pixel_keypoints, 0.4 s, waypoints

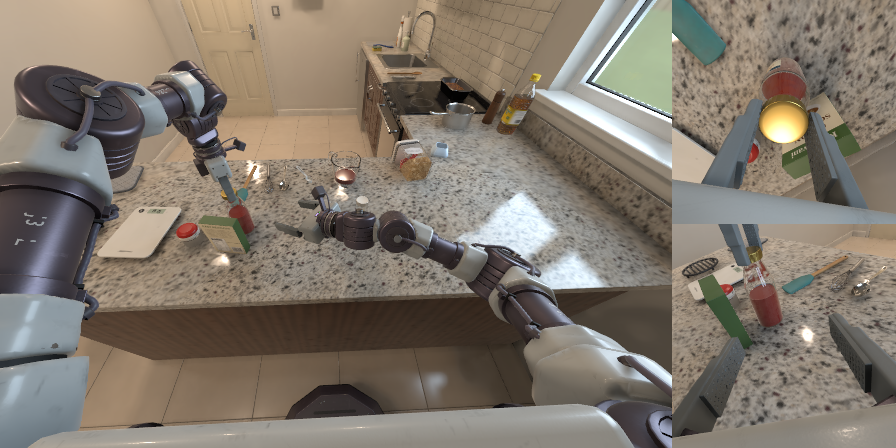R -126 -26 628, -78 -17 60, 54 -67 51, 88. L -316 -87 669, 0 66 75, 56 62 -55, 43. Camera 598, 0 -66 -75

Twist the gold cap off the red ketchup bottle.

R486495499 L377398480396459487391444480
